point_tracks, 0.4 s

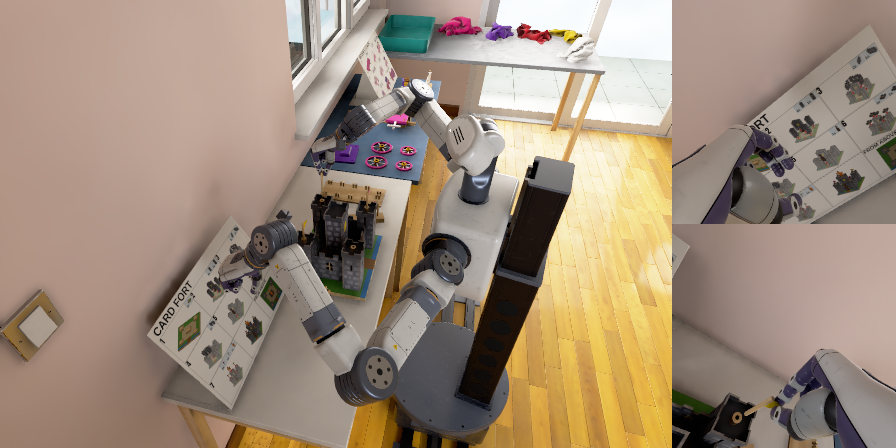R -42 -166 1388, -4 74 67, -93 -27 25, 0, tips 15 40 124, 18 52 126, 6 45 64, -10 42 57, -22 41 52. L -216 151 1038, 2 76 65, 96 16 -21, 27, tips 15 -26 124, 24 -68 125, 7 -68 125, -10 -40 66, -22 -39 59. Base. Camera 1060, -2 -76 -65
0: (322.4, 137.5, 1.307)
1: (324.6, 171.3, 1.385)
2: (318.8, 169.7, 1.390)
3: (0.015, 0.040, 0.124)
4: (0.018, 0.052, 0.126)
5: (0.006, 0.045, 0.064)
6: (-0.010, 0.042, 0.057)
7: (-0.022, 0.041, 0.052)
10: (235.2, 250.4, 0.960)
11: (253.0, 288.6, 1.033)
12: (234.8, 284.8, 1.043)
13: (0.015, -0.026, 0.124)
14: (0.024, -0.068, 0.125)
15: (0.007, -0.068, 0.125)
16: (-0.010, -0.040, 0.066)
17: (-0.022, -0.039, 0.059)
base: (0.000, 0.000, 0.000)

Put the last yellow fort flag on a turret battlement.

0: (322.7, 138.5, 1.310)
1: (324.8, 172.2, 1.388)
2: (319.0, 170.6, 1.393)
3: (0.016, 0.048, 0.122)
4: (0.019, 0.043, 0.123)
6: (-0.010, 0.042, 0.058)
7: (-0.021, 0.040, 0.053)
10: (235.4, 250.0, 0.960)
11: (253.2, 288.2, 1.033)
12: (234.9, 284.4, 1.043)
15: (0.007, -0.067, 0.125)
16: (-0.010, -0.041, 0.065)
17: (-0.021, -0.039, 0.059)
